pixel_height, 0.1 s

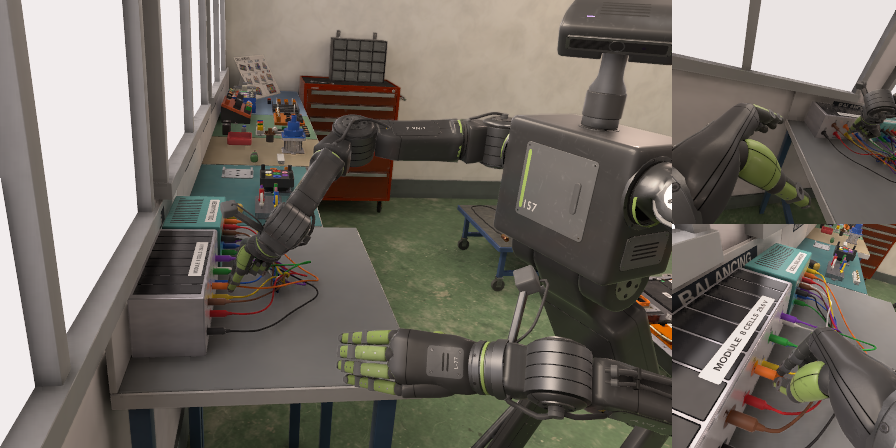R -176 519 983, -45 89 -5, -13 -1 99, 0, tips 14 39 125, 16 54 126, 6 45 63, -10 41 57, -22 41 51. L 91 411 620, -34 53 77, 94 23 26, 96, tips 15 12 123, 21 -106 124, 4 -106 125, -13 -107 122, -28 -104 102. Base. Camera 602, 2 36 93, 100 -6 0

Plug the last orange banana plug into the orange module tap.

R228282085500500501500t504530486i506468484m500500500r500501499l501499501 L385347191500500500500 B500500500
